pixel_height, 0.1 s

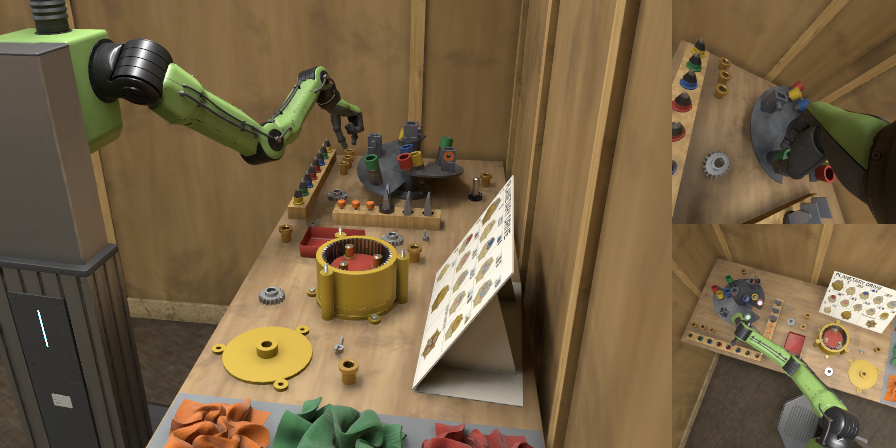R 24 596 1763, 15 98 -12, 70 -2 71, 10, tips 15 29 124, 15 65 125, 7 43 74, -10 40 66. Base. Camera 782, -1 44 90, 100 2 0

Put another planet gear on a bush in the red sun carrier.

R347144178501501501505t500495500i500505500m500500500r500500500 B500500500
